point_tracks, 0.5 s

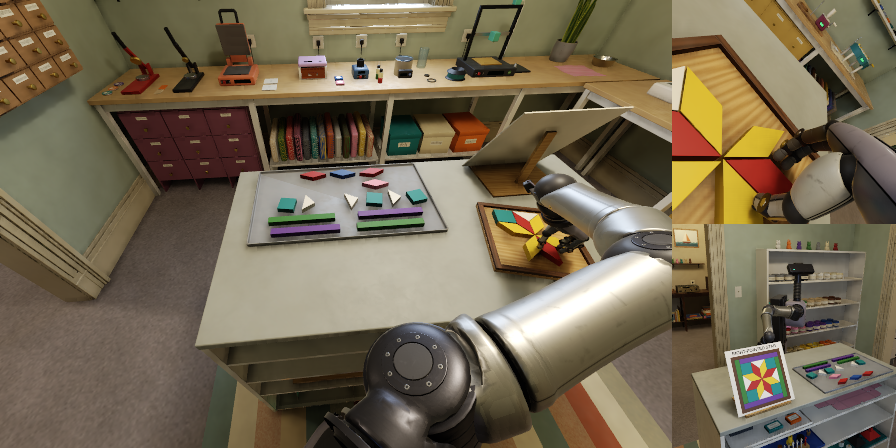R 542 56 650, 0 68 73, 98 13 -12, 35, tips 12 15 105, 19 63 105, 5 63 106, -8 36 47. Base. Head -50 47. Camera 554, 0 -68 -73
0: (584.6, 211.1, 0.562)
1: (539.1, 243.7, 0.653)
2: (562.9, 246.7, 0.647)
3: (0.012, 0.015, 0.105)
4: (0.019, 0.063, 0.105)
5: (0.005, 0.063, 0.106)
6: (-0.008, 0.036, 0.047)
base: (0.000, 0.000, 0.000)
head: (-0.874, 0.820)

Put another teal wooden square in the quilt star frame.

0: (569.5, 197.0, 0.548)
1: (520.3, 232.9, 0.638)
2: (553.9, 234.5, 0.634)
3: (0.013, 0.003, 0.105)
4: (0.020, 0.075, 0.105)
5: (0.005, 0.075, 0.106)
6: (-0.008, 0.034, 0.054)
